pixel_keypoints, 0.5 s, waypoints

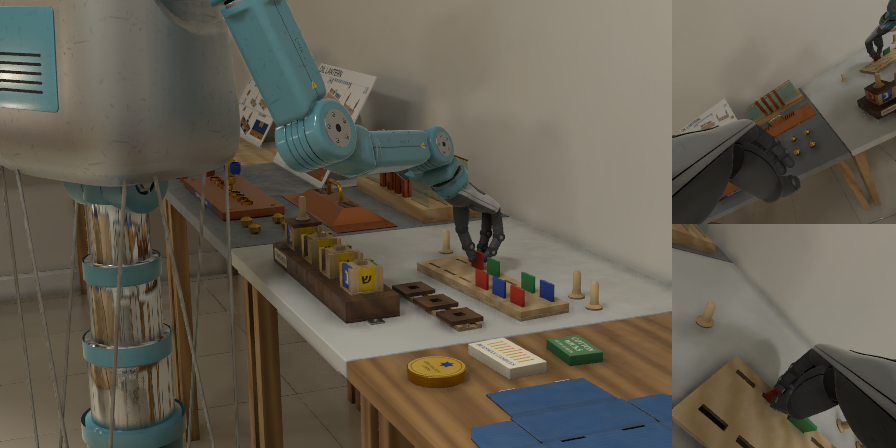R 244 51 1949, 3 97 23, 91 -12 40, 1, tips 15 40 124, 21 55 126, 4 56 125. L -362 -175 2216, 15 98 14, -85 20 -49, 12, tips 15 -33 124, 21 -60 126, 4 -61 125. Base. Camera 553, -3 -97 -23

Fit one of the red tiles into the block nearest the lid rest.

R645412498642513498649511499t501510496i500493497m500497499 L307277500311369501323365499t500501500i500499500m500500500 B500500500
